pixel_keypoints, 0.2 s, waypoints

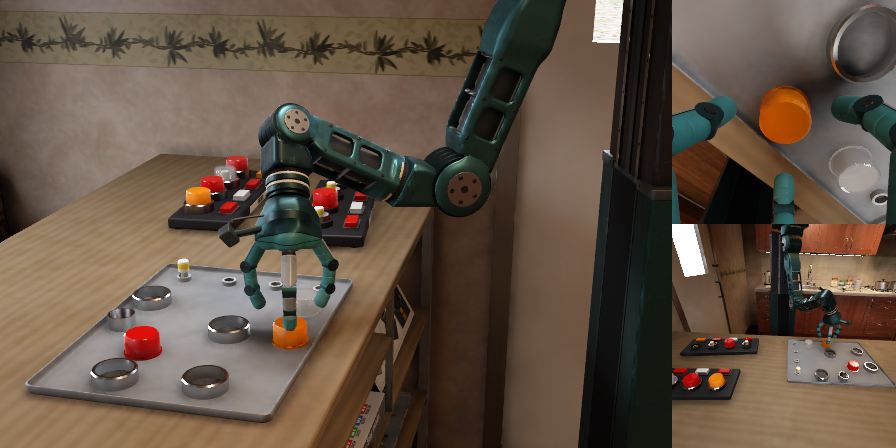R -64 113 1269, 0 95 31, -5 -31 95, 82, tips 0 -49 153, 43 25 153, -43 25 152. Base. Camera 1405, -1 -95 -31

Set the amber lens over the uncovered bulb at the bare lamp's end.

R453508503454650506455609499t500505500i496497500m504498500 B500500500
